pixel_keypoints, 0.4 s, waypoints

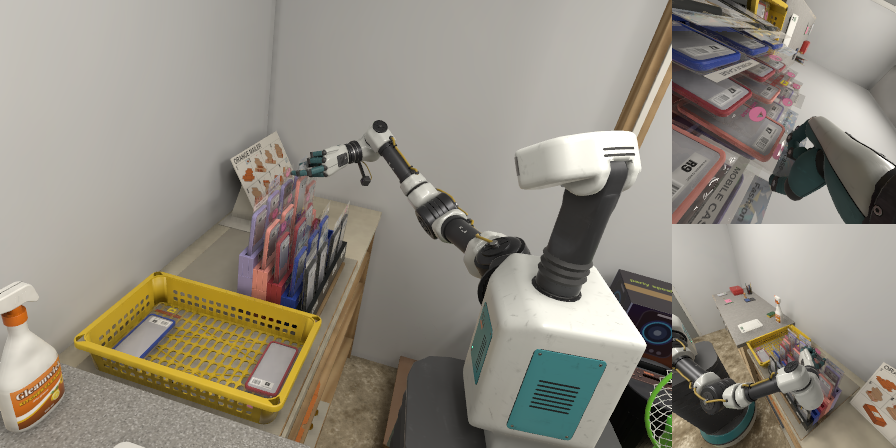R -100 -159 1302, -98 4 21, -17 47 -87, 40, tips 15 19 124, 21 42 64, 4 107 125, -10 38 59, -21 38 54. Base. Camera 1650, 13 -88 -45

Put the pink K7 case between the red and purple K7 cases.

R504417495465417491461426501t500506499i500500500m500494501r500500500l501500500 B500500500
